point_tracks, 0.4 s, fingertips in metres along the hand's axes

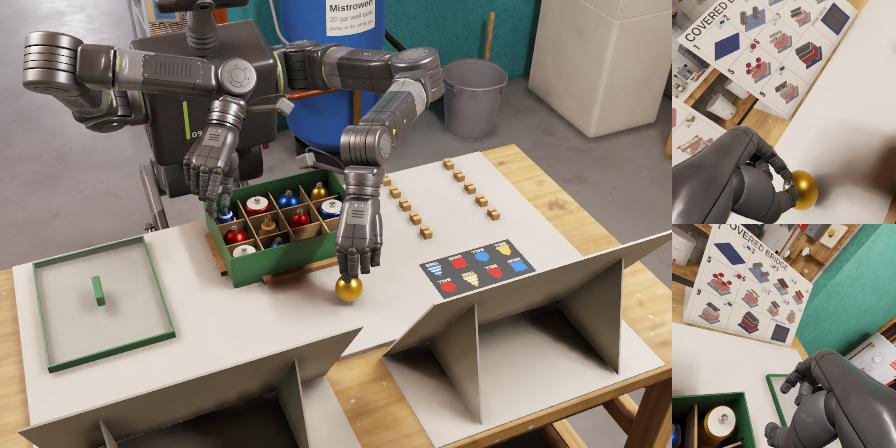R -204 -31 1351, -6 91 41, -28 38 -89, 23, tips 15 20 124, 15 73 125, 6 44 74, -10 41 64, -22 40 57. L 22 86 1338, 0 80 60, 14 -59 80, 2, tips 15 -33 124, 16 -56 125, 6 -44 73, -10 -40 65, -21 -39 59. Base. Camera 1852, -1 -78 -63
0: (217.7, 139.5, 1.302)
1: (222.8, 201.1, 1.370)
2: (212.5, 209.9, 1.331)
3 thumb: (0.015, 0.020, 0.124)
4 index: (0.015, 0.073, 0.125)
5 middle: (0.006, 0.044, 0.074)
6 ring: (-0.010, 0.041, 0.064)
7 little: (-0.022, 0.040, 0.057)
10: (348.3, 216.4, 1.266)
11: (348.6, 268.7, 1.346)
12: (347.1, 276.8, 1.329)
13 thumb: (0.015, -0.033, 0.124)
14 index: (0.016, -0.056, 0.125)
15 middle: (0.006, -0.044, 0.073)
16 ring: (-0.010, -0.040, 0.065)
17 little: (-0.021, -0.039, 0.059)
base: (0.000, 0.000, 0.000)

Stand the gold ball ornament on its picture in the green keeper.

0: (152.4, 136.4, 1.284)
1: (163.3, 194.2, 1.363)
2: (155.8, 206.0, 1.326)
6 ring: (-0.010, 0.041, 0.066)
7 little: (-0.022, 0.040, 0.059)
10: (339.8, 173.9, 1.239)
11: (340.8, 230.0, 1.319)
12: (338.1, 237.1, 1.303)
13 thumb: (0.016, -0.042, 0.122)
14 index: (0.018, -0.048, 0.122)
15 middle: (0.006, -0.044, 0.069)
16 ring: (-0.010, -0.040, 0.060)
17 little: (-0.020, -0.039, 0.054)
